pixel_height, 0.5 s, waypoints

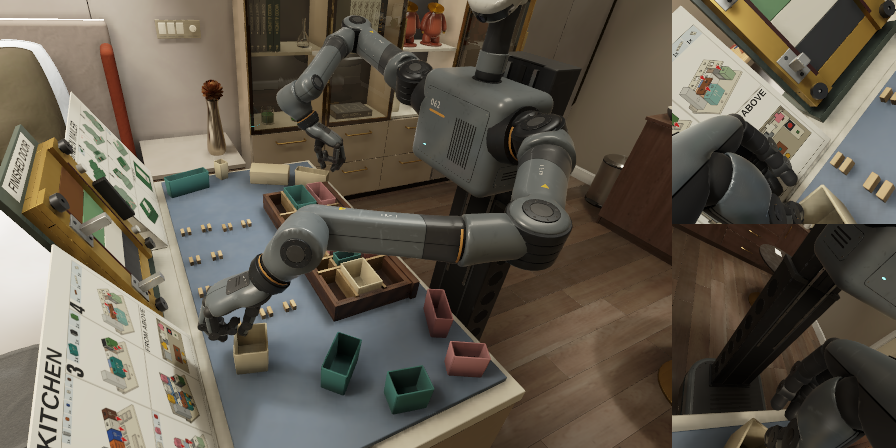R 17 535 1101, 2 100 -1, 98 -2 -18, 15, tips 16 31 123, 25 62 124, 6 63 125, -13 40 66. L -134 538 460, -2 100 0, 99 2 13, 15, tips 17 -31 124, 25 -63 125, 6 -63 124, -13 -40 67. Base. Camera 632, 4 56 83, 100 -7 0

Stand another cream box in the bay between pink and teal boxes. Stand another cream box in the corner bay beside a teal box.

R327166088501499500501t500500500i500500500m500500500r500500500 L232330088t500500500i500500500m500500500r500500500 B500500500
